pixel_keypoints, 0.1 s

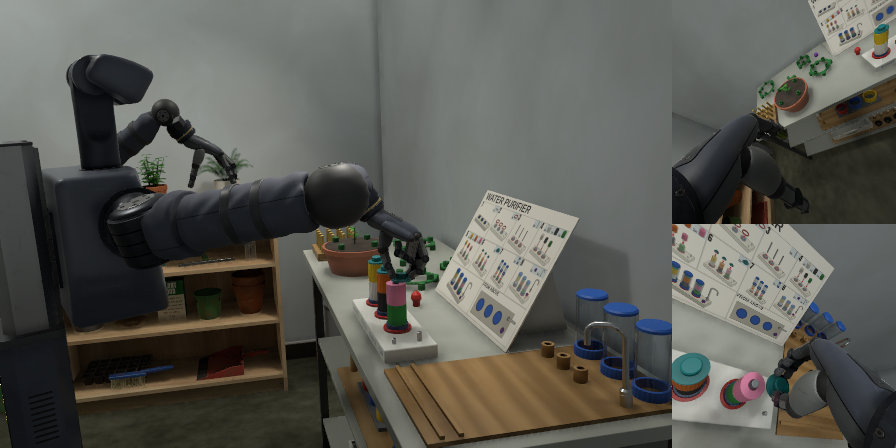R 134 97 1183, 6 98 20, 99 -4 -10, 21, tips 13 28 124, 24 62 126, 6 67 125, -10 42 56, -22 42 51. L -344 -118 1628, 5 98 20, -93 12 -36, 96, tips 15 12 123, 21 -106 124, 4 -106 125, -13 -107 122, -28 -104 102. Base. Camera 502, -5 -98 -20

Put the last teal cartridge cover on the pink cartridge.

R557477524552562524565561525t502511497i499494498m500494498r500500500l500500500 L372371500355439500397433500 B500500500
